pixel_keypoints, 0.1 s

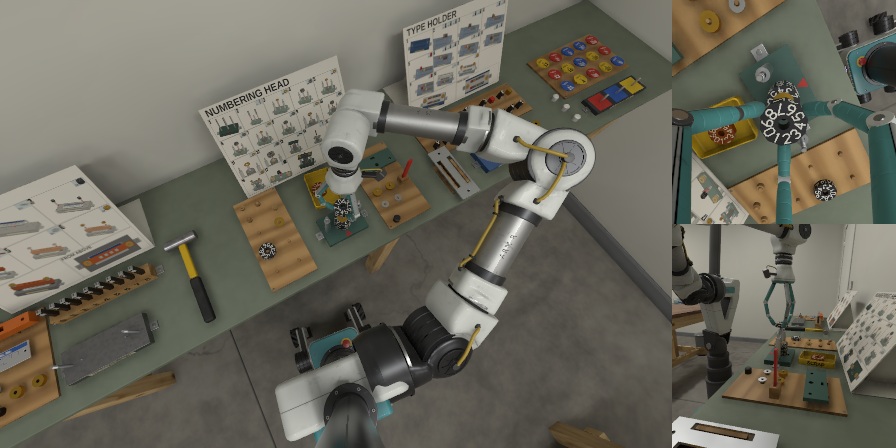R 20 -47 796, 1 37 93, -52 80 -31, 45, tips 0 -29 199, 24 14 199, -26 15 199. Camera 869, 0 -36 -93

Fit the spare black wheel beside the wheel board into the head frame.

R507443510511464505501485511t500516496i481488493m520486493
